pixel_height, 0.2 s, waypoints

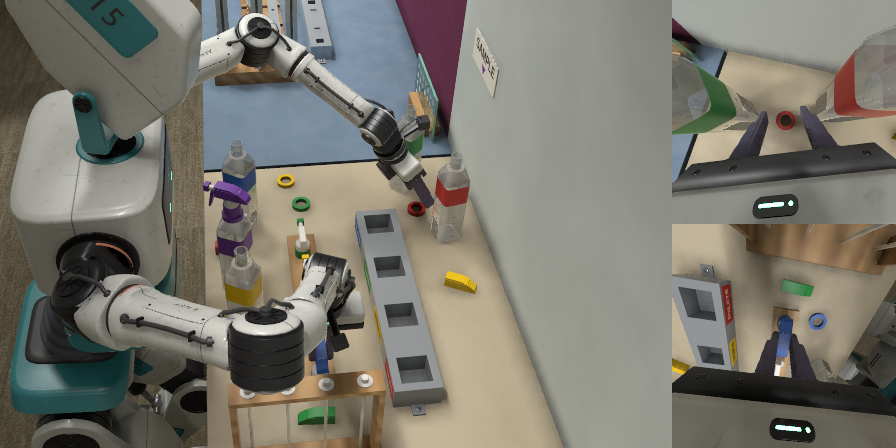R -6 1145 886, -3 98 20, -99 -1 -13, 20. L 211 1187 1371, 42 88 24, 50 0 -87, 61. Base. Camera 1241, 1 68 73, 100 -2 0

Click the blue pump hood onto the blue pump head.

R320352093500500500490 B500500500
